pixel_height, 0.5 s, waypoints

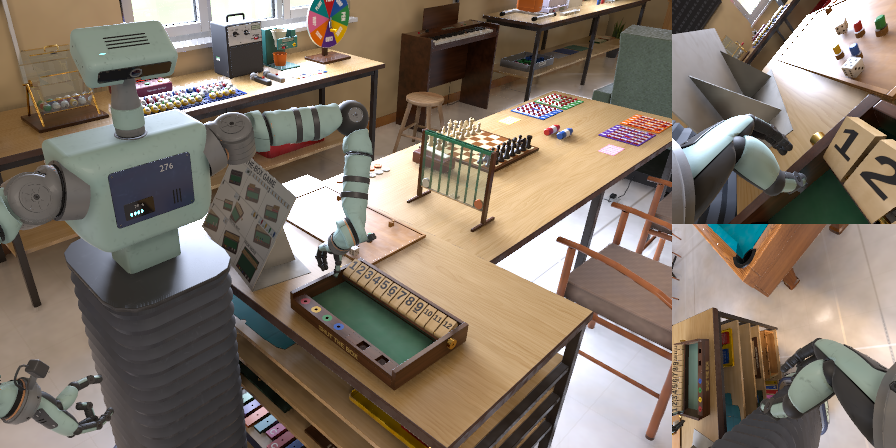R -376 712 664, 44 27 86, 31 85 -42, 28, tips 13 11 104, 13 67 105, 5 37 62. L -10 912 1326, 0 100 -1, 68 0 -73, 33, tips 13 -13 104, 18 -58 105, 7 -59 105. Base. Camera 973, 1 50 87, 100 -1 0

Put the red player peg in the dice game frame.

R100396261500500500501t500500500i500500500m500500500 L339238113500529500503t500498500i501494500m499496500 B500500500
